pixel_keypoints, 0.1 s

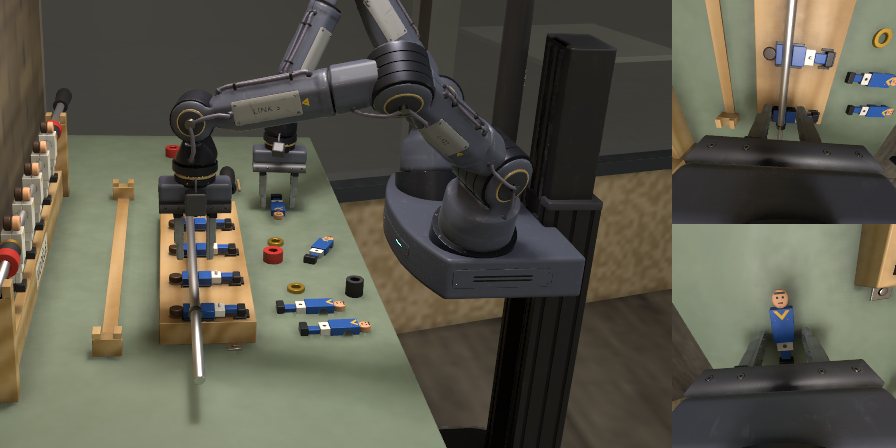R -125 -48 2108, -6 92 38, -99 -2 -11, 50. L -225 43 1575, -6 92 38, 99 -1 17, 35. Base. Camera 779, 6 -92 -38

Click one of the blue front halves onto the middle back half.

R443386501457467501425465500 L359433500 B500500500
